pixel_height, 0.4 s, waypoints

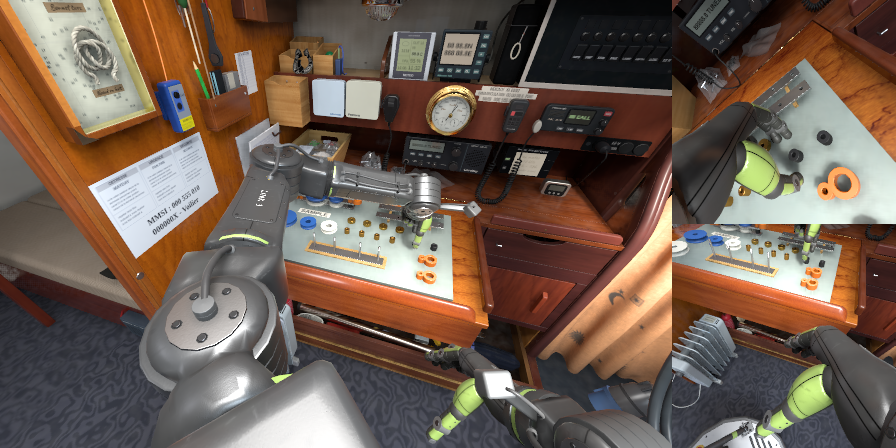R 154 469 165, -51 86 5, 29 12 95, 96, tips 15 -12 123, 21 106 124, 4 106 125, -13 107 122, -28 104 102. L 224 488 555, 0 100 0, -31 0 -95, 47, tips 15 -15 124, 24 -75 125, 6 -79 125, -10 -40 67, -21 -39 60. Base. Head 59 38. Camera 533, 0 62 78, 100 0 0

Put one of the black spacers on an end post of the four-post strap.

R433390063 L416236045500500500482t500491500i500508500m500511500r500500500l500500500 B500500500
